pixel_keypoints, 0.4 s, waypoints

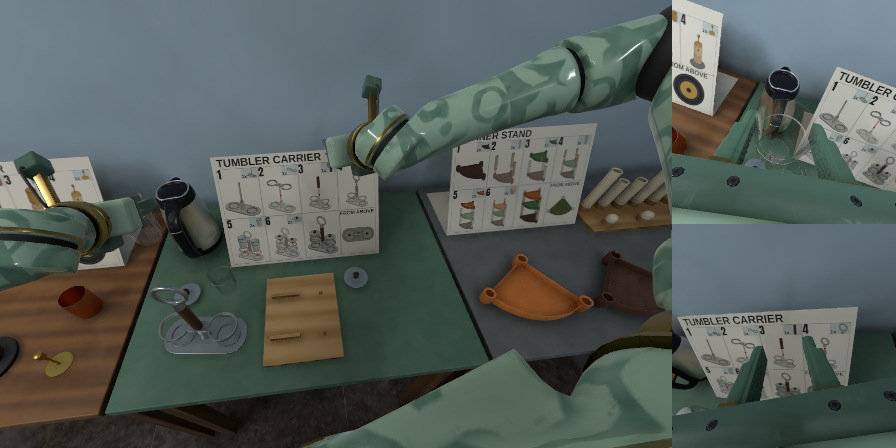R 13 -148 558, -28 -22 93, 94 -25 22, 40. L -359 -27 491, -22 -24 95, 96 -21 17, 57. Base. Camera 1464, 0 -66 -75

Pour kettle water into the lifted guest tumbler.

R527384498490391499519382499 L249501499314470498269482500 B506529497
